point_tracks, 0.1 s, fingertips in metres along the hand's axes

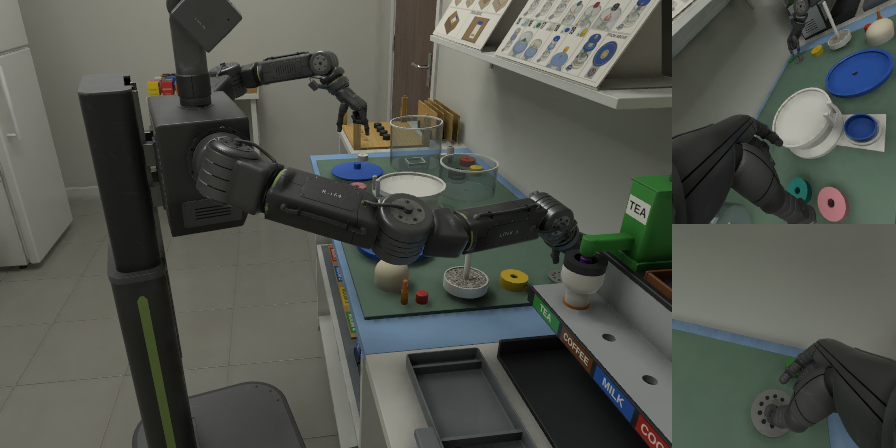R 490 76 1090, 3 57 82, 100 2 -5, 16, tips 12 19 104, 12 60 105, 6 36 62, -9 33 56, -18 33 50. L 50 -266 1456, 1 90 44, -89 -19 42, 51, tips 12 4 104, 13 -83 105, 6 -36 62, -8 -34 55, -18 -33 50. Base. Camera 603, -1 -90 -43
0: (586.8, 227.2, 0.992)
1: (556.9, 258.8, 1.091)
2: (574.4, 259.1, 1.089)
3 thumb: (0.012, 0.019, 0.104)
4 index: (0.012, 0.060, 0.105)
5 middle: (0.006, 0.036, 0.062)
6 ring: (-0.009, 0.033, 0.056)
7 little: (-0.018, 0.033, 0.050)
10: (352.7, 86.2, 1.403)
11: (341.4, 127.7, 1.471)
12: (364.0, 130.6, 1.441)
13 thumb: (0.012, 0.004, 0.104)
14 index: (0.013, -0.083, 0.105)
15 middle: (0.006, -0.036, 0.062)
16 ring: (-0.008, -0.034, 0.055)
17 little: (-0.018, -0.033, 0.050)
base: (0.000, 0.000, 0.000)

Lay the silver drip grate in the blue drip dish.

0: (585.6, 231.5, 0.995)
1: (555.8, 262.6, 1.094)
2: (573.3, 263.0, 1.093)
10: (352.7, 86.2, 1.403)
11: (341.3, 127.7, 1.471)
12: (364.0, 130.6, 1.441)
13 thumb: (0.012, 0.005, 0.104)
17 little: (-0.017, -0.033, 0.050)
